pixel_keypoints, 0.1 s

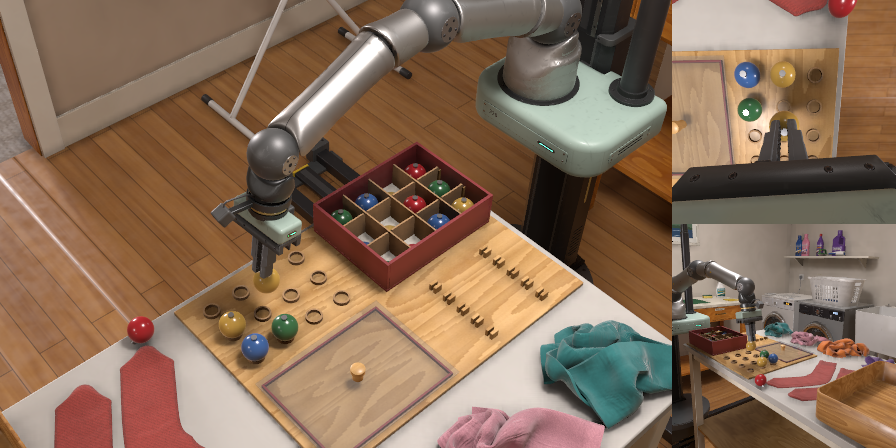R -119 70 1544, -12 78 62, -71 -50 50, 8. Base. Camera 1275, -1 -70 -72

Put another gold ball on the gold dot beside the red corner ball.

R448439505446531506438523503
